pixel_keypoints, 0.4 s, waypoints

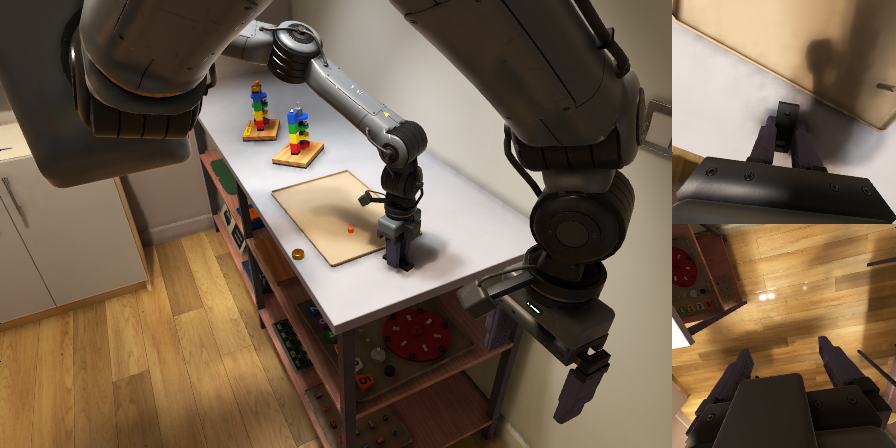R 213 161 509, 3 82 57, 43 50 -75, 94. L 142 78 1067, 4 82 57, 71 -42 57, 25. Base. Camera 686, -3 -82 -57

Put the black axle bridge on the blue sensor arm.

L553454513555517505549522519 B500500500
